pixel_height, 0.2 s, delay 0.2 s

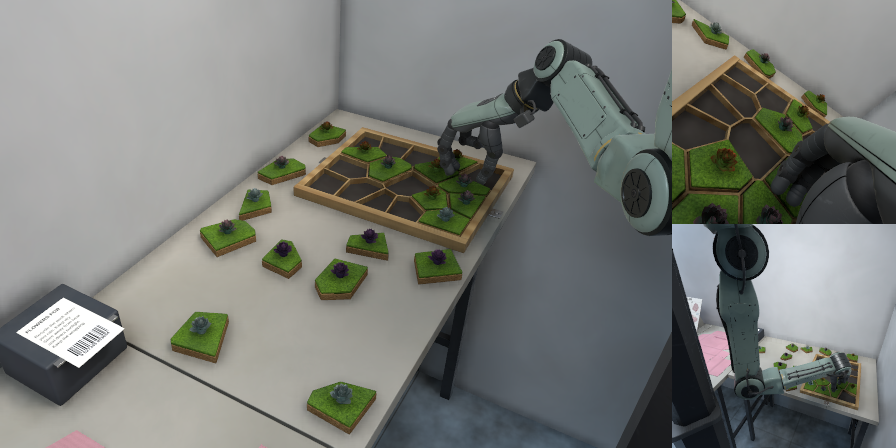R 258 609 1005, 0 100 0, -80 0 60, 42, tips 20 25 149, 31 86 150, 8 85 150, -13 49 79. Base. Camera 671, 1 59 80, 100 -2 0

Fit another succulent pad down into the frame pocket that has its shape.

R465165087499479500498t500501500i500500500m500500500r500500500
